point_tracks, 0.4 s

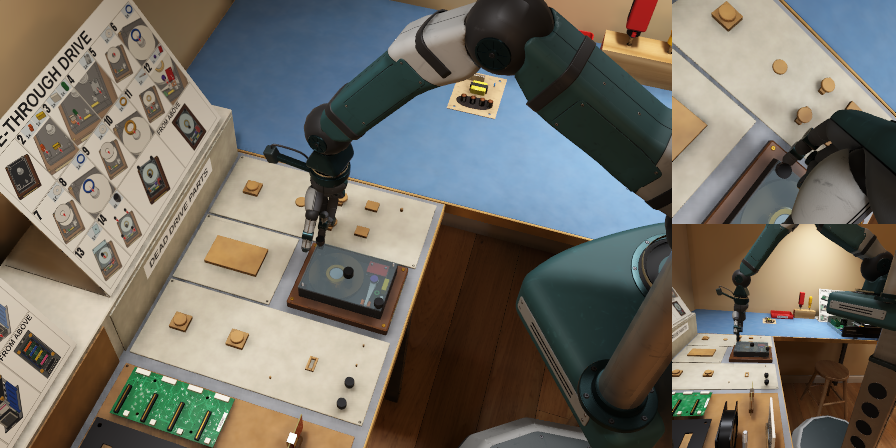R -36 23 1328, -21 94 28, 28 -22 94, 49, tips 15 3 124, 15 92 125, 6 44 74. Base. Camera 1145, 0 -62 -79
0: (328.5, 169.3, 1.294)
1: (307.5, 241.5, 1.295)
2: (319.8, 232.0, 1.360)
3: (0.015, 0.003, 0.124)
4: (0.015, 0.092, 0.125)
5: (0.006, 0.044, 0.074)
base: (0.000, 0.000, 0.000)

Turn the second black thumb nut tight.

0: (347.7, 185.8, 1.272)
1: (293.9, 227.9, 1.319)
2: (319.1, 234.1, 1.352)
4: (0.014, 0.082, 0.126)
